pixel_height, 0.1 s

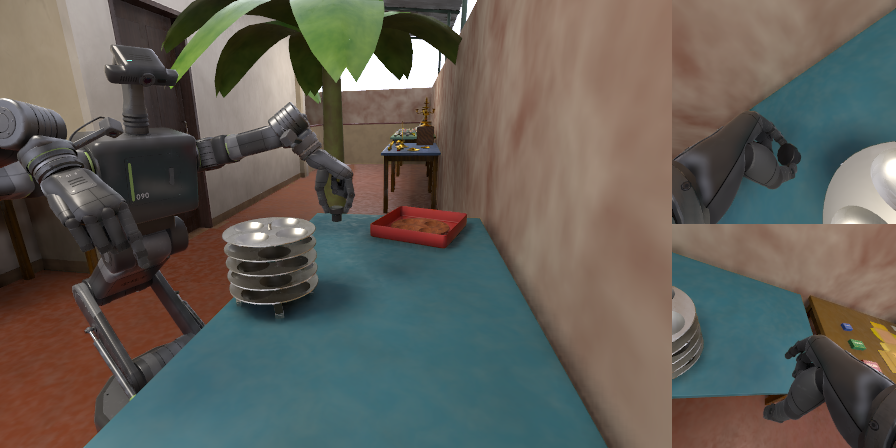R -325 195 508, 13 98 17, 80 0 -61, 56, tips 15 -1 124, 15 95 125, 6 44 74, -10 40 66, -22 39 59. L -5 213 819, 0 100 0, -100 0 8, 16, tips 15 -25 124, 15 -69 125, 6 -45 63, -10 -42 57, -22 -41 52. Base. Camera 407, -1 30 96, 100 3 0

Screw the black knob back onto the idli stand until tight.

R126252213500500500499t500500500i500499500m500500500r500500500l500500499 L316198221501491501485t501480494i503519494m500500500r499499499l500500500 B500500500
